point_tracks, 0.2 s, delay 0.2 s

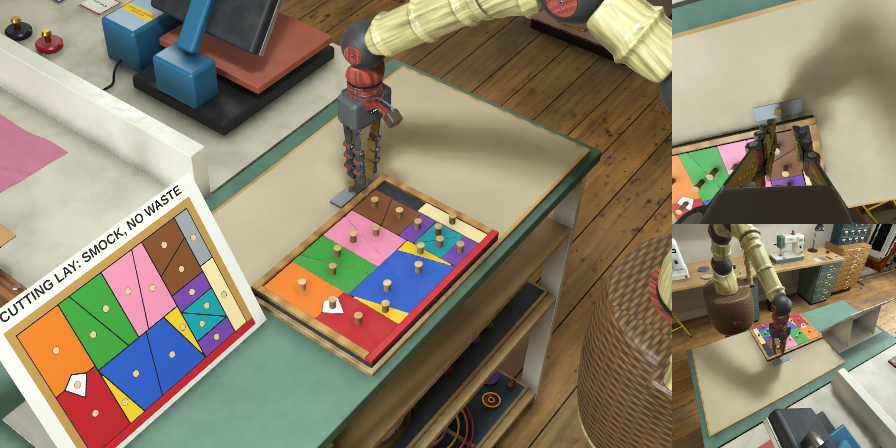R 54 -108 1938, 2 72 69, 76 -46 46, 25. Base. Camera 1354, -1 -72 -69
0: (363.5, 116.2, 1.856)
1: (354.5, 171.4, 1.928)
2: (372.1, 161.3, 1.949)
base: (0.000, 0.000, 0.000)

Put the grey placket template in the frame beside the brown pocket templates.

0: (351.1, 120.1, 1.878)
1: (342.0, 174.3, 1.950)
2: (359.6, 164.3, 1.971)
